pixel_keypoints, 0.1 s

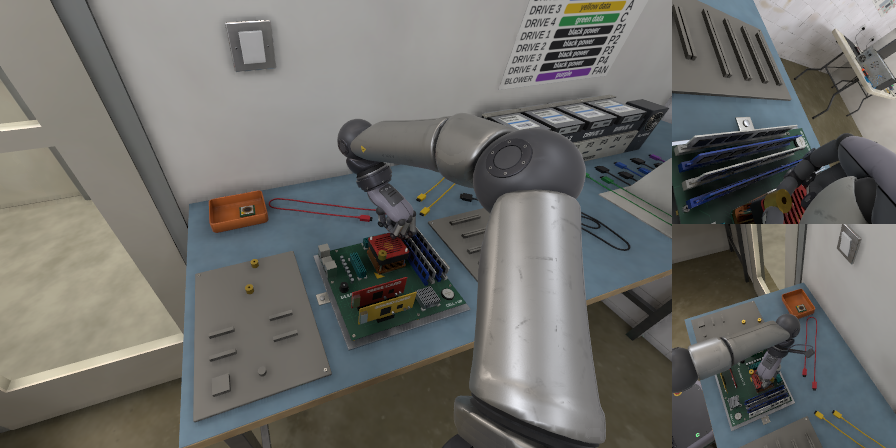R 116 22 600, 0 74 67, 73 46 -51, 4, tips 15 26 90, 15 48 91, 6 38 53, -8 36 47. Base. Head -30 42. Camera 476, 0 -74 -67

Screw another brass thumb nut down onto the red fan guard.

R566441503555510504558520502t502510496i502490494m500500500r500500500 B500500500 E499500
